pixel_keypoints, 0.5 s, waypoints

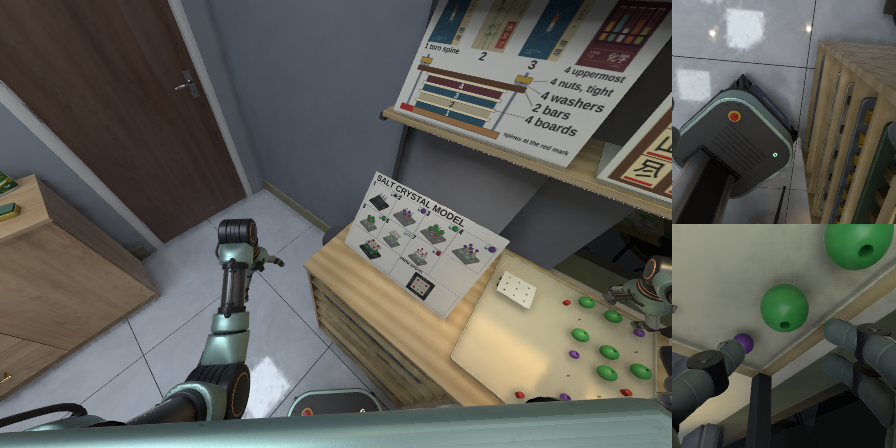R 836 252 644, 42 61 67, 5 -75 66, 48, tips 0 -33 145, 12 32 147, -12 32 146. L -232 176 713, 0 66 75, 65 -57 50, 126, tips 0 75 145, 12 -74 147, -12 -74 147. Base. Camera 1499, 0 -65 -76

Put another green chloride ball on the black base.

R803607517793650515775615514t500501500i500499500m500500500 L416550499444558499407606500 B500500500
